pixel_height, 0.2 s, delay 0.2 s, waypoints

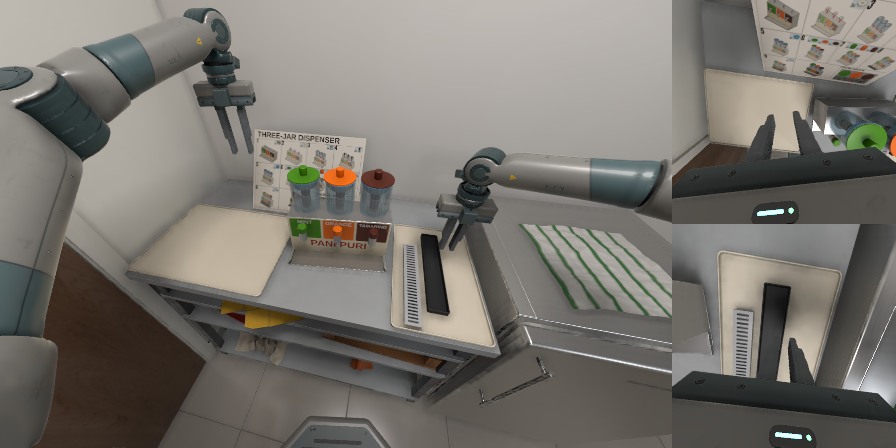R 335 502 457, 0 100 0, 98 0 -21, 16. L -272 276 629, 0 100 0, 100 0 7, 34. Base. Head 2 42. Camera 581, 0 67 74, 100 0 0

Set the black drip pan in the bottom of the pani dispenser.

R444248064500499500500 L241147305500500500500 B500500500
